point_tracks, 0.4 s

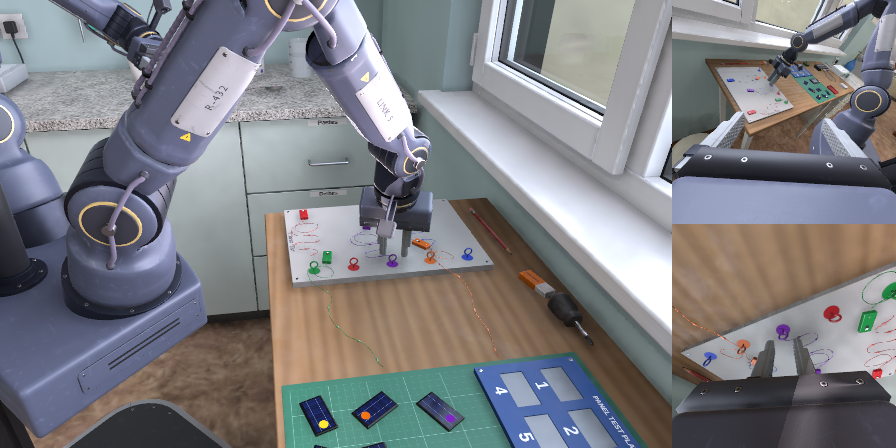R 100 41 867, 5 67 74, -98 -9 15, 26. L -277 -269 956, 72 62 -32, -51 16 -84, 110. Camera 500, 0 -86 -50
0: (395.4, 197.4, 0.778)
1: (406.3, 247.7, 0.864)
2: (379.7, 245.2, 0.871)
10: (151.8, 49.8, 0.994)
11: (162.3, 79.1, 0.901)
12: (214.1, 84.4, 1.010)

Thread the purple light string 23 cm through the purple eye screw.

0: (392.0, 197.1, 0.776)
1: (405.8, 249.2, 0.858)
2: (378.8, 250.2, 0.862)
10: (151.8, 49.8, 0.994)
11: (162.4, 79.1, 0.901)
12: (214.2, 84.4, 1.010)
